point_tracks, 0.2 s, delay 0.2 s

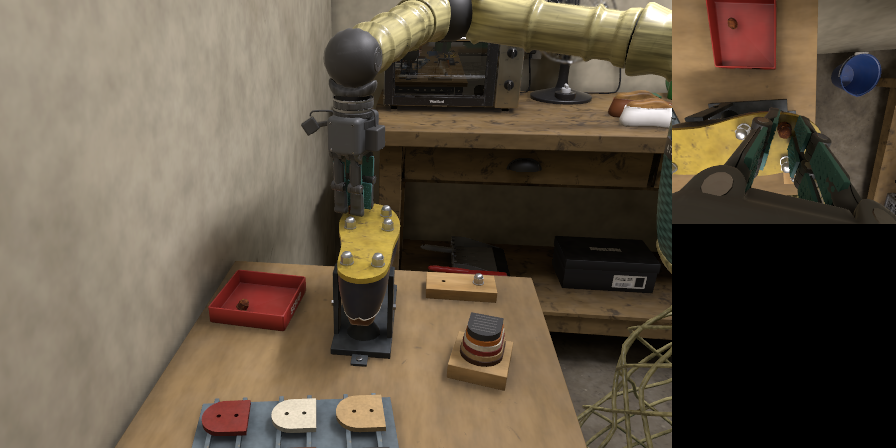R 30 -40 957, 2 91 41, 48 -37 80, 23. Camera 535, -2 -91 -41
0: (352.5, 129.1, 0.908)
1: (347.1, 203.6, 0.940)
2: (358.7, 194.9, 0.975)

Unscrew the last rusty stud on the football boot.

0: (352.5, 129.2, 0.909)
1: (340.6, 200.7, 0.953)
2: (365.2, 197.8, 0.963)
